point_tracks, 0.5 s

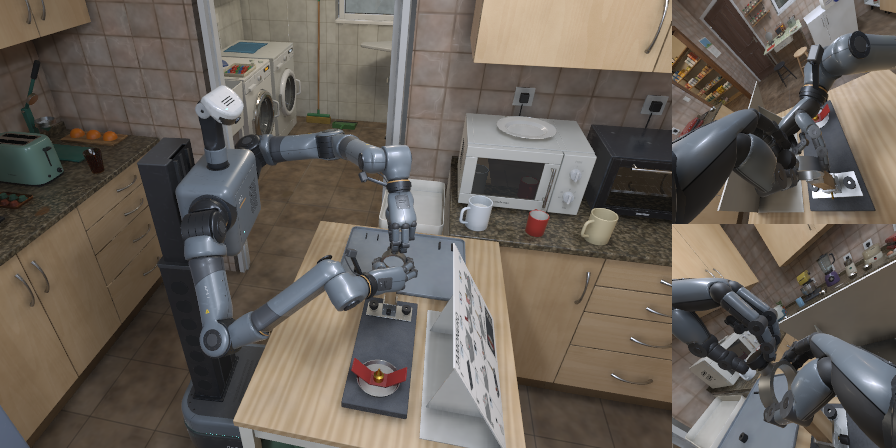R 157 105 1237, 18 -27 95, 98 10 -15, 61, tips 17 7 124, 27 85 125, 6 85 125, -14 43 57. L 157 51 1208, 0 82 57, -16 -56 81, 30, tips 18 -24 123, 26 -71 125, 6 -70 125, -13 -40 64. Base. Camera 1005, 0 -83 -56
0: (390.1, 278.8, 1.123)
1: (377.9, 260.0, 1.243)
2: (407.9, 263.3, 1.231)
3: (0.017, 0.007, 0.124)
4: (0.027, 0.085, 0.125)
5: (0.006, 0.085, 0.125)
6: (-0.014, 0.043, 0.057)
10: (397.6, 203.7, 1.140)
11: (391.7, 236.5, 1.229)
12: (396.7, 247.7, 1.188)
13: (0.018, -0.024, 0.123)
14: (0.026, -0.071, 0.125)
15: (0.006, -0.070, 0.125)
16: (-0.013, -0.040, 0.064)
base: (0.000, 0.000, 0.000)

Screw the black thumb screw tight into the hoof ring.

0: (390.2, 278.7, 1.124)
1: (380.6, 260.3, 1.242)
2: (405.2, 263.0, 1.232)
3: (0.020, 0.042, 0.118)
4: (0.026, 0.066, 0.123)
5: (0.005, 0.068, 0.122)
6: (-0.013, 0.043, 0.057)
10: (397.4, 204.5, 1.139)
11: (385.3, 239.3, 1.219)
12: (402.7, 246.2, 1.195)
13: (0.017, -0.023, 0.123)
14: (0.025, -0.071, 0.125)
15: (0.006, -0.071, 0.125)
16: (-0.013, -0.040, 0.066)
base: (0.000, 0.000, 0.001)
